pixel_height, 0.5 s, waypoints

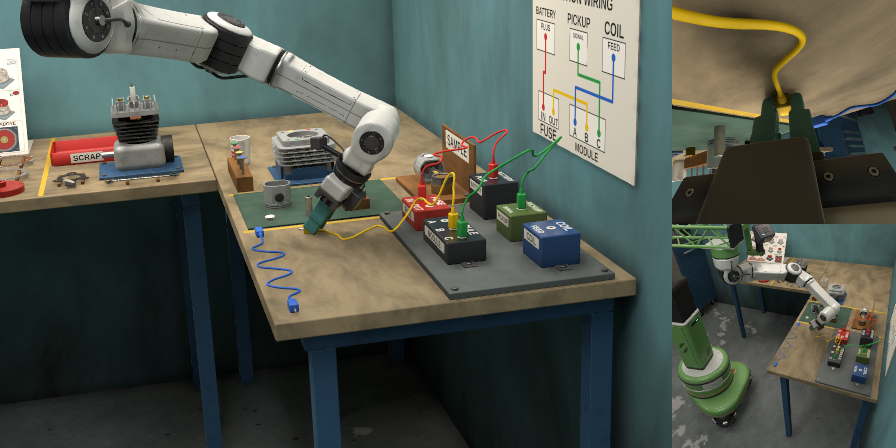R -73 611 1979, -55 80 25, -41 0 -91, 15. Base. Camera 631, -2 30 96, 100 5 0

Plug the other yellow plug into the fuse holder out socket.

R317211045499497492485 B500500500
